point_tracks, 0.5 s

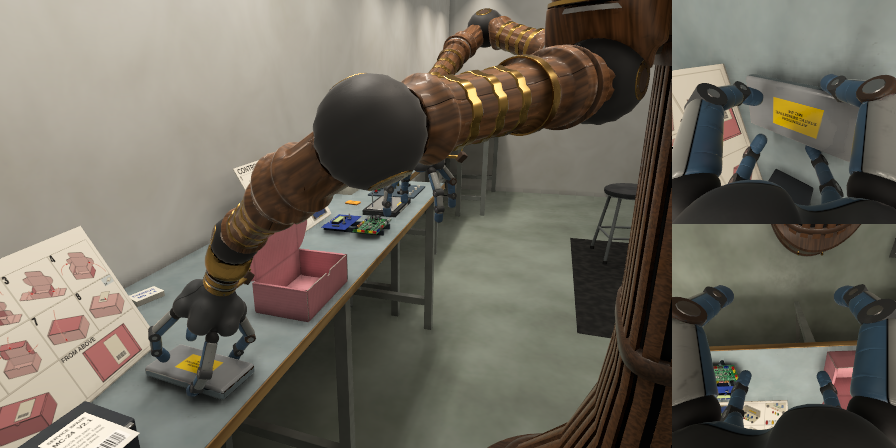R 235 -49 1349, 4 95 31, -95 13 -29, 178, tips 0 -99 179, 98 0 179, 0 99 179, -98 0 179. L -274 254 938, -38 81 45, 87 15 46, 112, tips 0 79 179, 53 0 177, 0 -53 177, -75 -8 179. Base. Camera 1362, -4 -95 -31
0: (420.2, 162.7, 1.311)
1: (450.6, 201.1, 1.378)
2: (386.9, 209.8, 1.319)
3: (0.000, -0.099, 0.179)
4: (0.098, 0.000, 0.179)
5: (0.000, 0.099, 0.179)
6: (-0.098, 0.000, 0.179)
10: (209.3, 309.1, 0.884)
11: (226.6, 354.9, 0.969)
12: (157.5, 353.4, 0.908)
13: (0.000, 0.079, 0.179)
14: (0.053, 0.000, 0.177)
15: (0.000, -0.053, 0.177)
16: (-0.075, -0.008, 0.179)
base: (0.000, 0.000, 0.000)

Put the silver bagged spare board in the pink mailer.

0: (420.2, 162.7, 1.312)
1: (448.8, 201.4, 1.376)
2: (388.9, 209.5, 1.321)
3: (0.000, -0.094, 0.179)
4: (0.096, 0.000, 0.180)
5: (0.000, 0.094, 0.180)
6: (-0.095, 0.000, 0.180)
10: (207.7, 295.9, 0.876)
11: (221.0, 343.2, 0.957)
12: (160.2, 341.0, 0.903)
13: (0.000, 0.066, 0.179)
14: (0.051, 0.000, 0.177)
15: (0.000, -0.052, 0.177)
16: (-0.055, 0.007, 0.177)
